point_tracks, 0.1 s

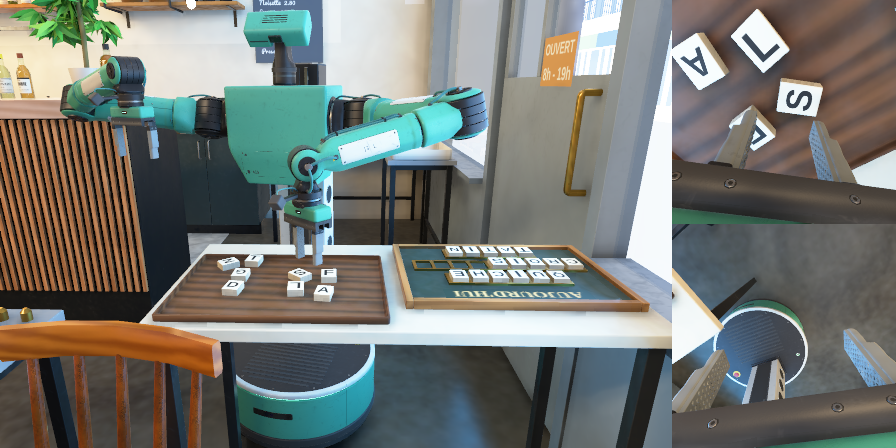R -533 -192 1213, 1 95 30, -90 -12 41, 110. L -61 71 1011, 1 96 30, -68 -21 71, 51. Base. Camera 429, -1 -95 -30
0: (130.3, 105.7, 1.177)
1: (154.5, 153.2, 1.186)
2: (119.6, 150.4, 1.240)
10: (305.8, 202.9, 0.975)
11: (297.8, 250.8, 1.036)
12: (317.9, 259.0, 0.986)
base: (0.000, 0.000, 0.000)

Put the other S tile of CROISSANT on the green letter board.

0: (130.3, 105.8, 1.178)
1: (154.5, 153.2, 1.186)
2: (119.7, 150.5, 1.240)
10: (297.2, 206.6, 0.976)
11: (288.7, 254.4, 1.035)
12: (309.2, 262.5, 0.987)
